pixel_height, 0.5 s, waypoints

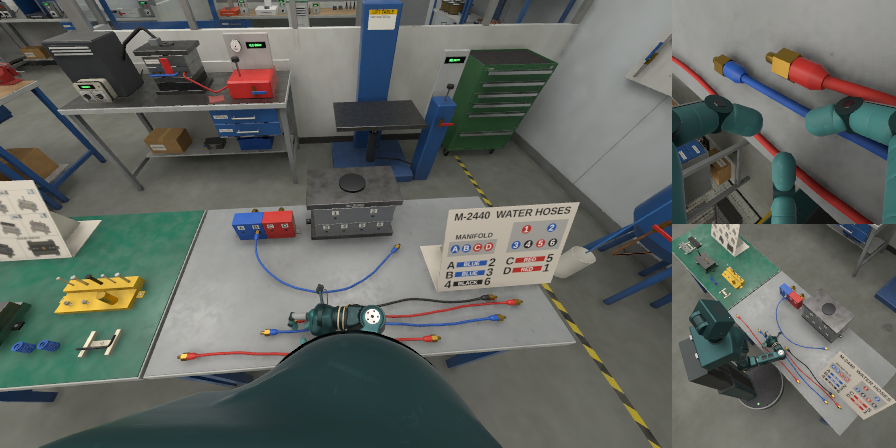R -110 742 173, -67 73 -9, 72 63 -30, 35, tips 0 -26 136, 22 13 136, -22 13 136. Base. Camera 767, 0 78 63, 100 0 0

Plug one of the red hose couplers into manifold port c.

R299322023500500500501t500500501i500500500m500500500 B500500500
